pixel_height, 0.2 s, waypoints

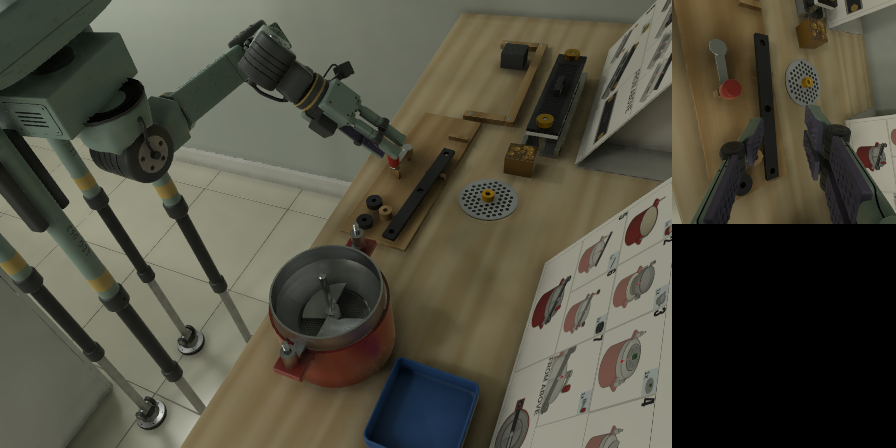R -11 595 753, 67 74 -5, 61 -58 -54, 40. Base. Camera 728, -11 71 69, 99 16 0

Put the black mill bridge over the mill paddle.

R388147128503499507500 B500500500
